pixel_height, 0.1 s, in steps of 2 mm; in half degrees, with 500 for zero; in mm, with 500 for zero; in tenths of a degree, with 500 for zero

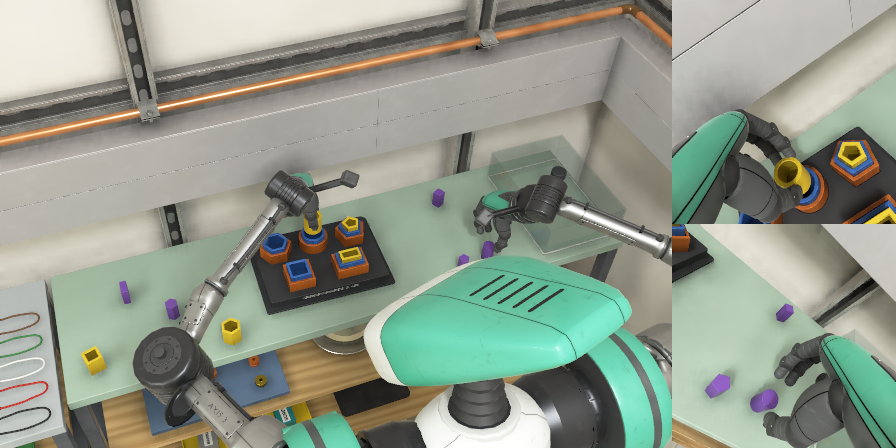R 298 1095 999, 0 100 0, -34 0 94, 37, tips 15 20 124, 24 73 125, 6 73 125, -10 40 66, -21 39 60. L -45 1056 1017, 18 98 10, 19 7 -98, 26, tips 15 -25 124, 24 -65 125, 5 -65 125, -10 -43 56, -22 -42 51. Base. Camera 1975, 0 73 69, 100 0 0

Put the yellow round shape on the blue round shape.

R490237439500500500495t500503500i500496500m500496500r500500500l500500500 L311215459500500500486t503471490i498514496m500514495r500500500l500500500
